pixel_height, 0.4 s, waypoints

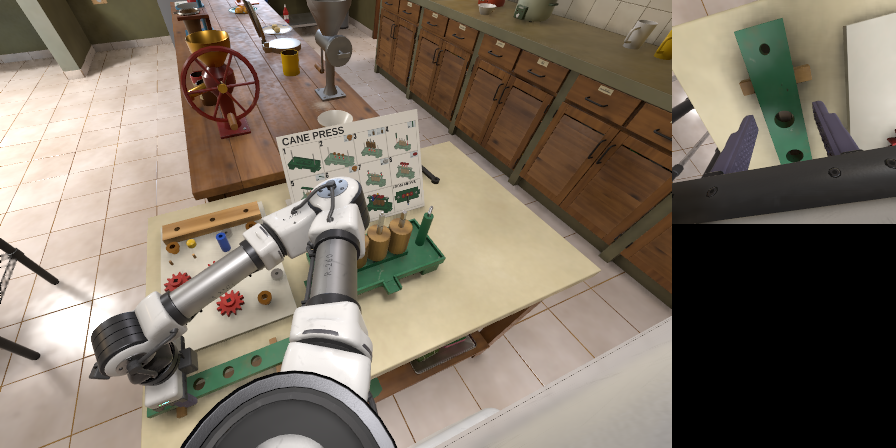R -288 630 143, 0 100 1, -37 -1 93, 59. Base. Head -22 49. Camera 680, 0 75 66, 100 0 0

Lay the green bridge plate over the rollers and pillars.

R188381051 B500442500
